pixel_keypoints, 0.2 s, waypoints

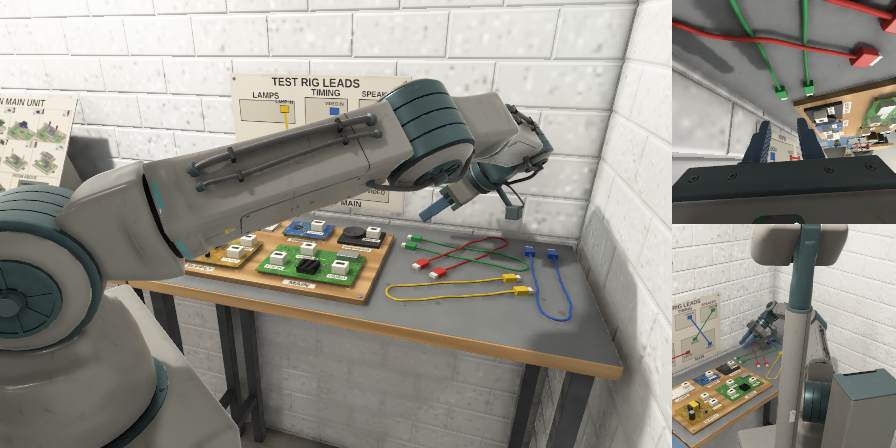R 194 -25 878, -56 47 68, -60 33 -73, 32. Base. Camera 1204, -1 -92 -40

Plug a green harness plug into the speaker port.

R635443512595483510584495510 B500500500
